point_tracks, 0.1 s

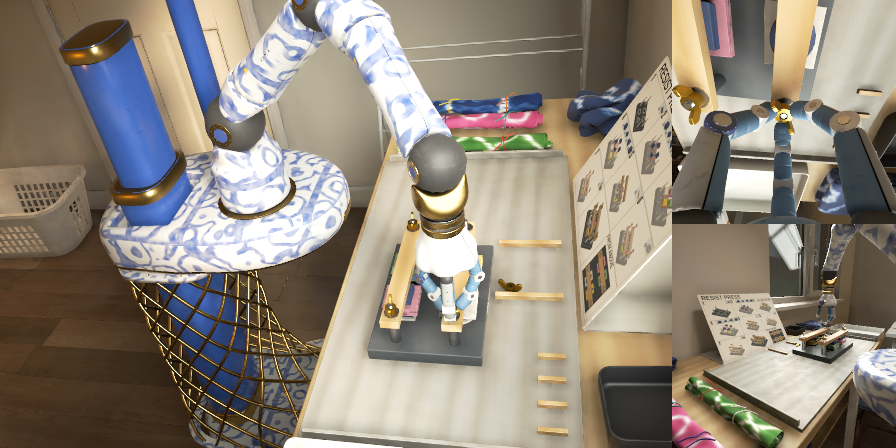R 172 122 1011, 17 79 58, 78 25 -57, 14, tips 0 -16 147, 14 7 147, -12 5 146. Base. Camera 830, -18 -79 -58
0: (443.9, 242.2, 0.941)
1: (440.3, 301.0, 1.021)
2: (460.3, 308.3, 1.002)
3: (0.000, -0.016, 0.147)
4: (0.014, 0.007, 0.147)
5: (-0.012, 0.005, 0.146)
base: (0.000, 0.000, 0.000)

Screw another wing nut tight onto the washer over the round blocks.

0: (446.8, 243.0, 0.933)
1: (442.7, 302.3, 1.013)
2: (464.0, 309.9, 0.993)
3: (0.000, -0.015, 0.146)
4: (0.015, 0.009, 0.147)
5: (-0.014, 0.008, 0.146)
